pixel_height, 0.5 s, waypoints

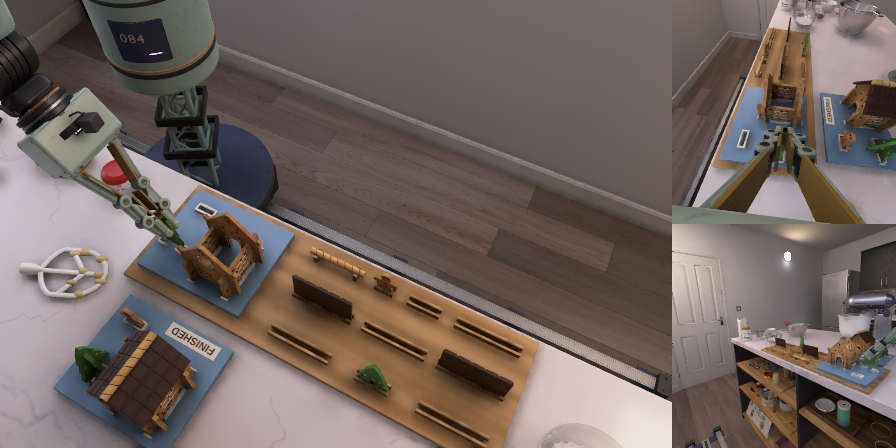R -302 796 526, 56 77 -30, -48 0 -88, 7. Base. Camera 892, 0 84 55, 100 0 0

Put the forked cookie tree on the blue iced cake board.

R162223094500500501501 B500500500
